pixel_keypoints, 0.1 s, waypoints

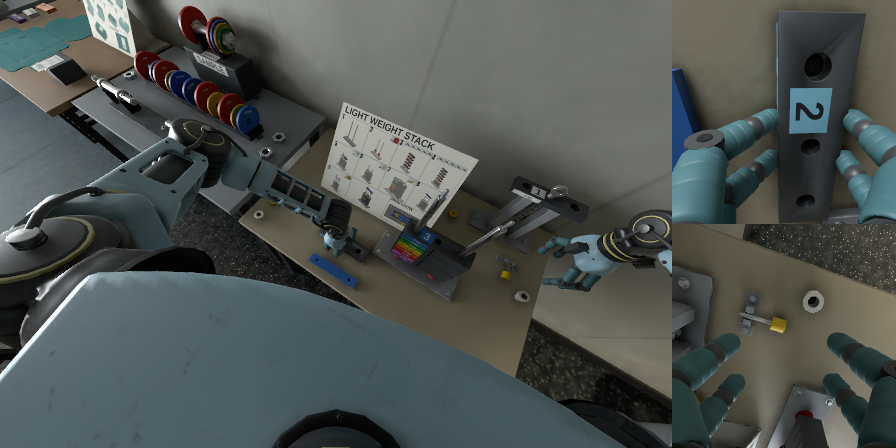R 547 109 562, 0 44 90, -27 86 -43, 64, tips 19 -40 131, 19 40 131, -19 40 131, -19 -41 131. L 11 70 745, 5 40 92, 60 -75 29, 43, tips 19 50 131, 19 -10 131, -19 -10 131, -19 50 131. Base. Camera 715, 0 -44 -90

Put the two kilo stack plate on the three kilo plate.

R766539499713538502717589496t500500500i500501500m500501500r500500500 L501506470507518472498535478t500464495i500540466m500541466r500445486 B500500500
